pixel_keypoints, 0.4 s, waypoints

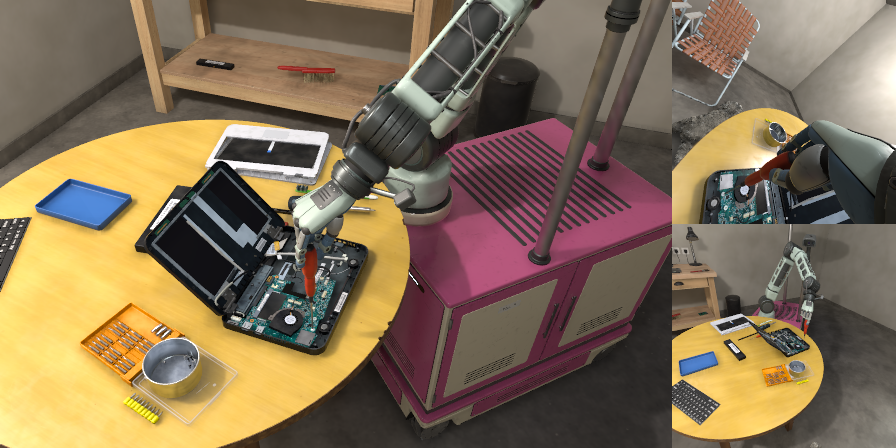R -32 45 832, -13 75 65, -87 23 -44, 2, tips 14 33 104, 16 62 108, 4 34 54, -8 32 49, -18 32 45. Camera 1523, 0 -75 -66

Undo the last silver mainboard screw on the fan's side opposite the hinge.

R484445510480539505473547502t501512496i500487498m500500500r500500500l500500500
